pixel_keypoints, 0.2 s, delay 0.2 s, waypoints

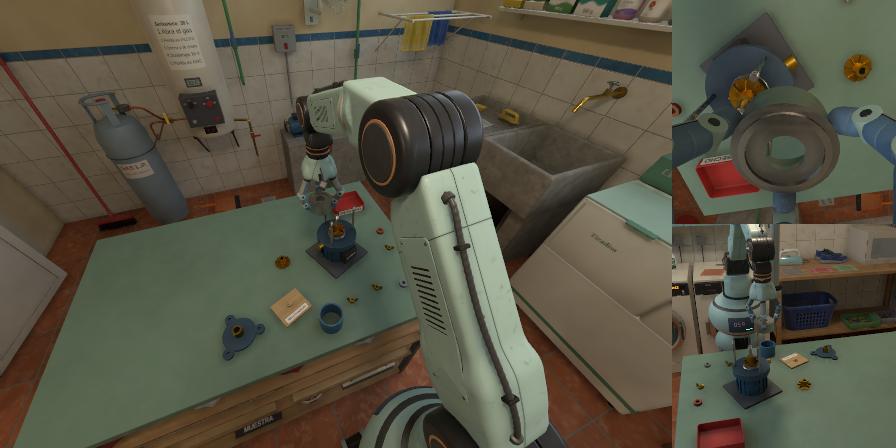R -46 -72 730, 0 71 71, -94 -25 25, 65, tips 0 -41 147, 36 21 146, -34 20 147. Base. Camera 1573, 0 -70 -71

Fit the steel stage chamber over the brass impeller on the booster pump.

R499410546510464544489457539t500514497i484490496m517490495 B500500500
